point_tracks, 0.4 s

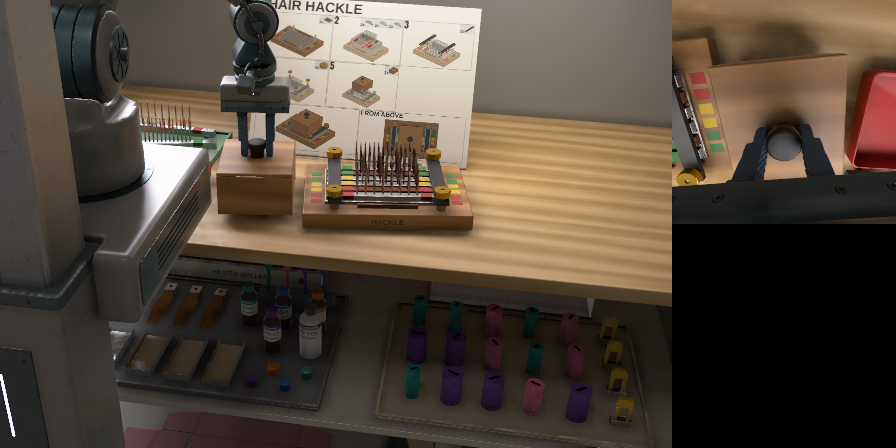R -133 -128 1473, -2 87 49, -100 -2 -1, 31. Base. Camera 716, 2 -87 -49
0: (254.4, 79.6, 1.414)
1: (271.2, 147.6, 1.473)
2: (241.2, 147.1, 1.473)
base: (0.000, 0.000, 0.000)

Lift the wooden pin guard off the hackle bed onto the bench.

0: (254.4, 84.6, 1.418)
1: (262.5, 152.0, 1.477)
2: (250.0, 151.8, 1.477)
